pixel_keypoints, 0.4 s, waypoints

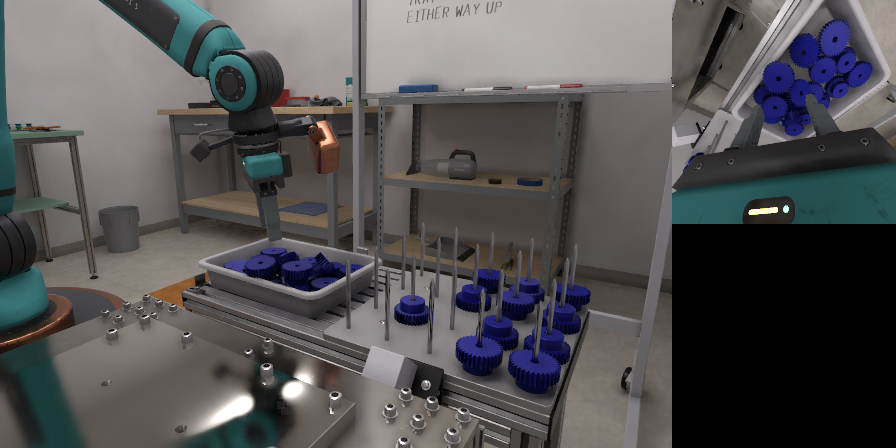R -106 3 728, 9 93 35, -32 -31 90, 59. Camera 300, -1 -97 -25

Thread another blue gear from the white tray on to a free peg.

R404392479421516483414492484
